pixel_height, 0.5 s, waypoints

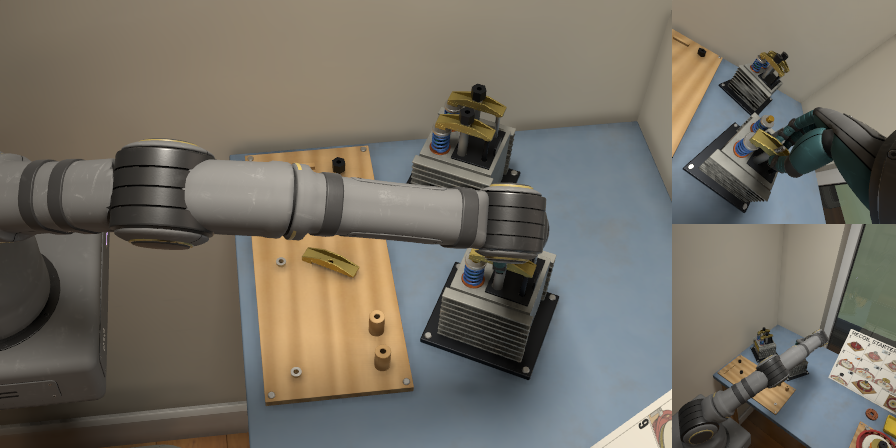R 190 921 723, -1 100 3, 41 -2 91, 13, tips 12 26 104, 20 52 105, 5 53 105. Base. Camera 1071, 0 77 64, 100 0 0

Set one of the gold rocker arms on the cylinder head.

R503256147500499500487t501510497i499494498m500495498
